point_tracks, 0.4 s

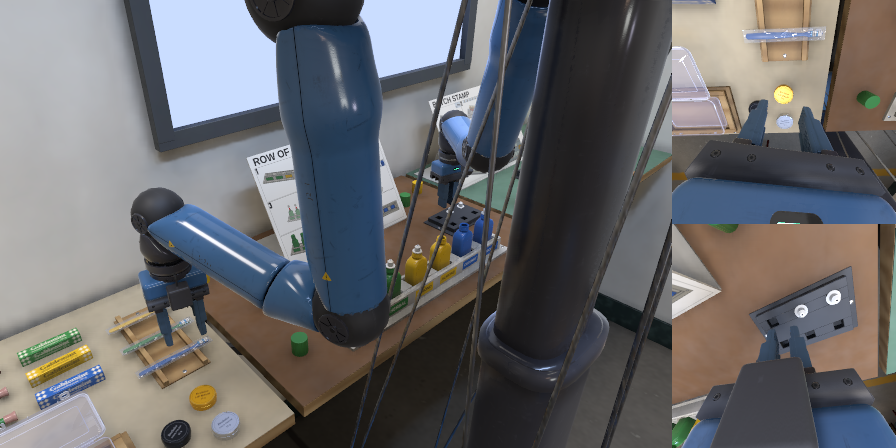R 312 -64 1410, 1 88 48, 89 -23 39, 19. L -254 178 839, 2 87 49, 88 -25 40, 45. Base. Camera 710, -2 -87 -49
0: (449.8, 160.5, 1.352)
1: (440.1, 201.8, 1.402)
2: (451.2, 198.9, 1.417)
10: (170.5, 270.4, 0.779)
11: (202.6, 322.8, 0.852)
12: (163.9, 335.8, 0.825)
base: (0.000, 0.000, 0.000)

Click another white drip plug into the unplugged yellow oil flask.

0: (454.0, 159.5, 1.381)
1: (444.4, 199.9, 1.432)
2: (455.2, 196.9, 1.447)
10: (170.5, 270.4, 0.779)
11: (202.6, 322.9, 0.852)
12: (163.8, 335.9, 0.825)
